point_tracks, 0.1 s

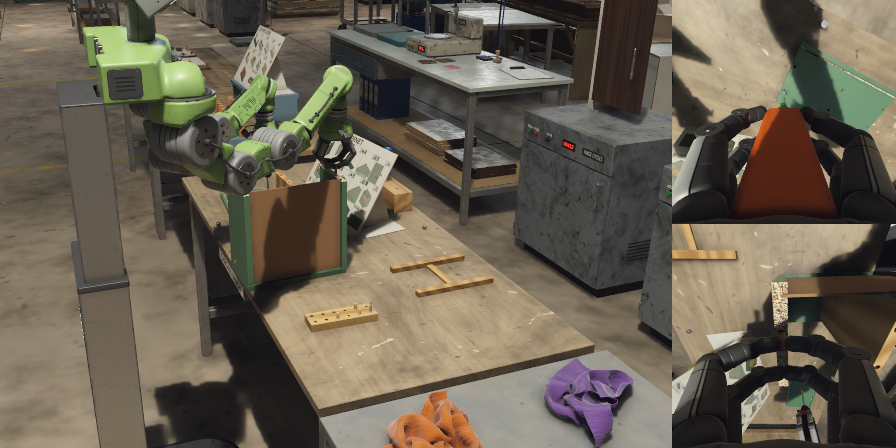R -8 -163 2160, -5 87 49, -92 15 -37, 2, tips 18 -10 131, 18 9 130, -18 5 131, -18 -6 131. L -226 -195 2493, 2 92 40, -64 -30 71, 35, tips 20 24 145, 18 -27 146, -18 -25 146, -18 26 146. Base. Camera 988, 0 -92 -39
0: (334.5, 126.4, 2.101)
1: (335.9, 165.2, 2.164)
2: (328.7, 166.2, 2.155)
3: (0.018, -0.010, 0.131)
4: (0.018, 0.009, 0.130)
5: (-0.018, 0.005, 0.131)
6: (-0.018, -0.006, 0.131)
10: (264.3, 128.3, 2.445)
11: (261.5, 161.5, 2.513)
12: (271.1, 165.6, 2.474)
13: (0.020, 0.024, 0.145)
14: (0.018, -0.027, 0.146)
15: (-0.018, -0.025, 0.146)
16: (-0.018, 0.026, 0.146)
base: (0.000, 0.000, 0.000)

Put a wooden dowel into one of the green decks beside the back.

0: (334.7, 127.6, 2.100)
1: (335.5, 166.1, 2.165)
2: (329.1, 167.0, 2.157)
3: (0.018, -0.002, 0.126)
4: (0.019, -0.006, 0.119)
5: (-0.018, -0.010, 0.121)
6: (-0.018, 0.009, 0.121)
10: (264.2, 127.9, 2.445)
11: (262.7, 161.7, 2.507)
12: (269.7, 164.7, 2.479)
13: (0.019, -0.006, 0.131)
14: (0.017, 0.018, 0.123)
15: (-0.018, 0.018, 0.123)
16: (-0.018, -0.018, 0.123)
